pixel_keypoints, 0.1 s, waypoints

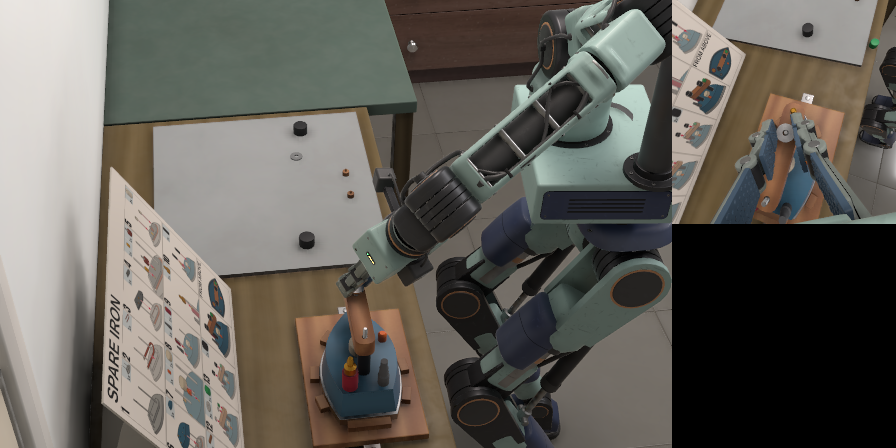R 29 76 1486, -33 35 87, 78 -41 47, 20. Base. Camera 1988, 1 -75 -66

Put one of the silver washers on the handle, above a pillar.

R553541502510593503530576501 B500500500
